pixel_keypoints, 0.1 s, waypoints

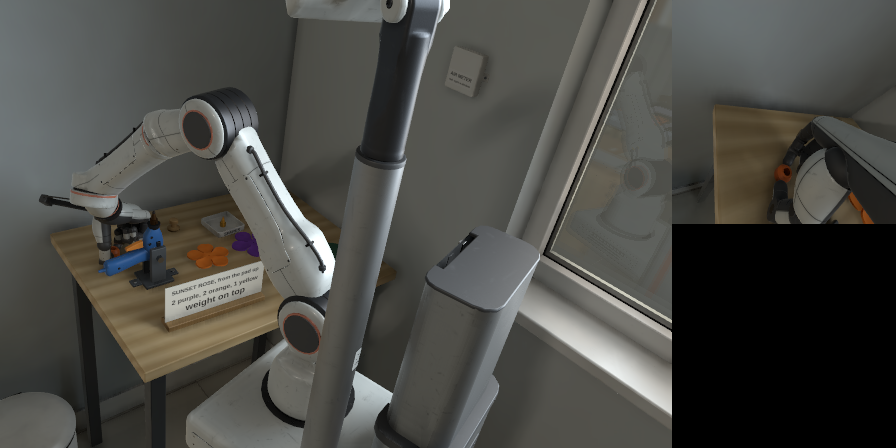R -549 78 1404, -16 85 50, 7 -50 86, 15, tips 25 40 155, 25 90 157, 9 63 95, -14 59 85, -30 57 77. Base. Camera 859, 16 -85 -50

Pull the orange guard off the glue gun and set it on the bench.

R278484500276552498284538502t499496500i499507500m500499504r500500503l500499502 B500499500
